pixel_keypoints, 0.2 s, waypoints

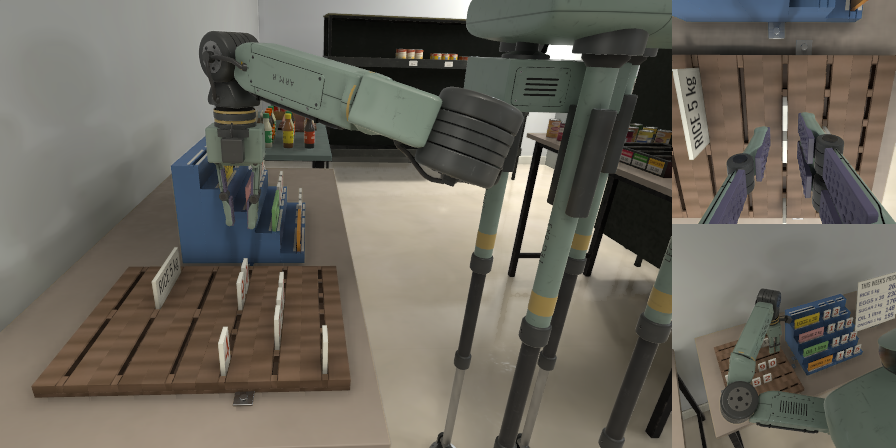R -159 -17 711, -3 92 39, 100 0 7, 24. Base. Camera 400, 3 -92 -38

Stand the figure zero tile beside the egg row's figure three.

R403429520394530518420529518
